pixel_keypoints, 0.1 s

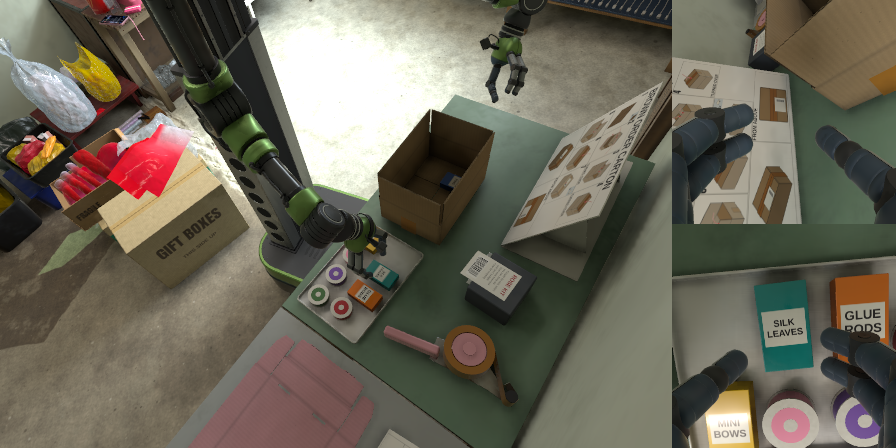R 96 95 1044, 35 63 69, -63 71 -32, 51, tips 0 -35 145, 12 34 147, -12 34 146. L 442 -347 1092, -10 99 -9, -33 5 94, 44, tips 0 31 145, 12 -29 146, -12 -30 146. Base. Camera 1007, -16 -53 -84

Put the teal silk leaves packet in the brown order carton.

R522516510546541511528575508t500500500i500500500m500500501 L668239500656310503675296496t500500500i500500500m500500500 B500500500
